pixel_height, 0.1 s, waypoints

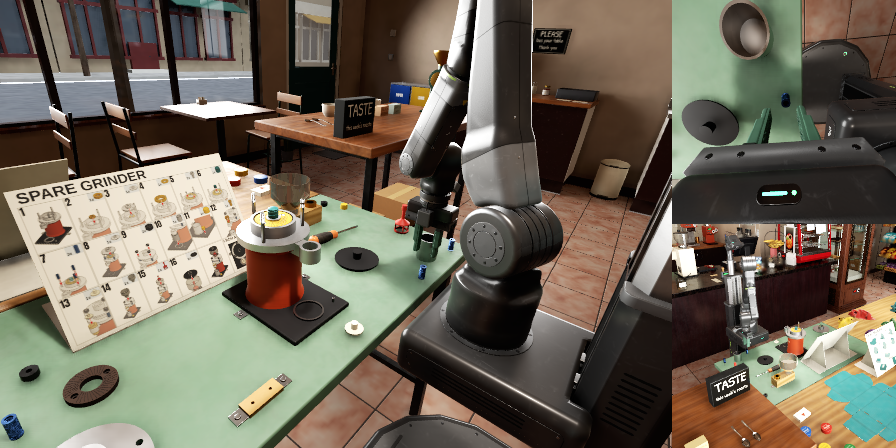R 243 432 786, 0 100 0, 77 0 -63, 36. Base. Camera 515, 2 43 90, 100 -5 0

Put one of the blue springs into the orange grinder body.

R425248083500500501500 B501500500
